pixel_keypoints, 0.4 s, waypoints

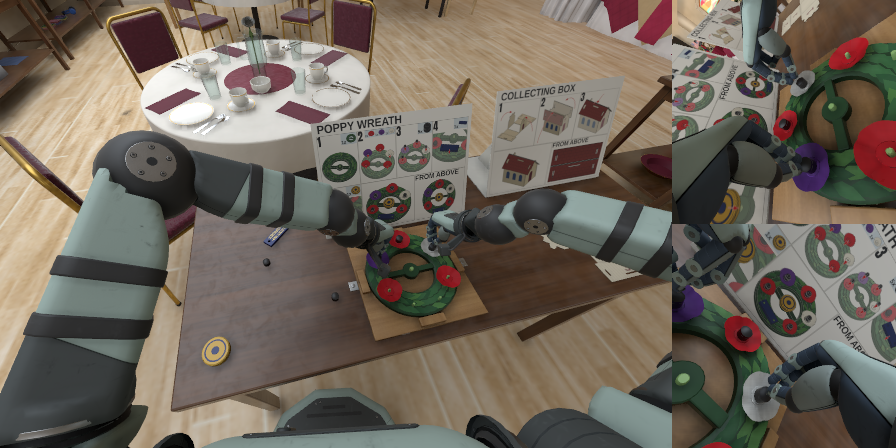R 243 40 652, -1 62 78, -25 -76 60, 0, tips 13 35 104, 19 45 105, 5 43 105, -8 35 50. L 101 66 632, 0 61 79, -69 57 -44, 0, tips 12 -33 105, 19 -41 105, 6 -42 105, -8 -35 51. Base. Camera 605, 0 -62 -79

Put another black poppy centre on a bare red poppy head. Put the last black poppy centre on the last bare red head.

R567497410563556414550536434t500485501i500514500m500516500r500499505 L477492501475549489486529512t500514500i501482500m500483500r500501505 B500500500
